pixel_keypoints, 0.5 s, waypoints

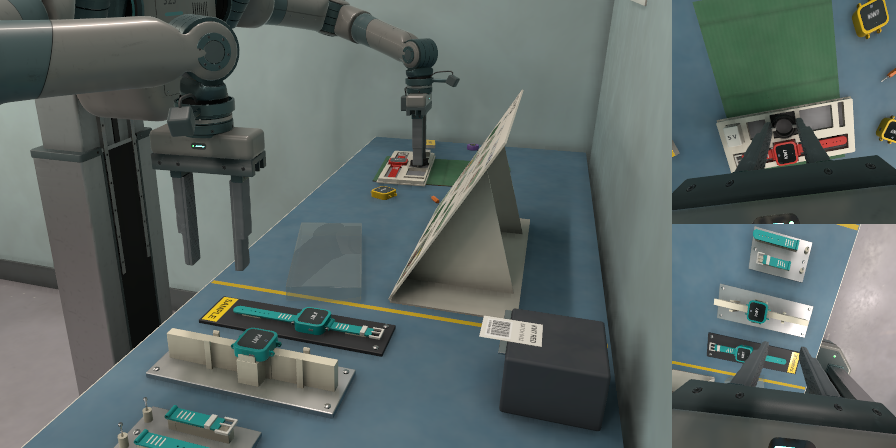R -153 41 794, 0 93 38, -97 -9 22, 57. L 214 -169 1585, 4 95 31, -27 31 -91, 45. Base. Camera 472, -1 -93 -38

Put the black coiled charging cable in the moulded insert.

R374414499 L585334495580411496585397504 B500500500
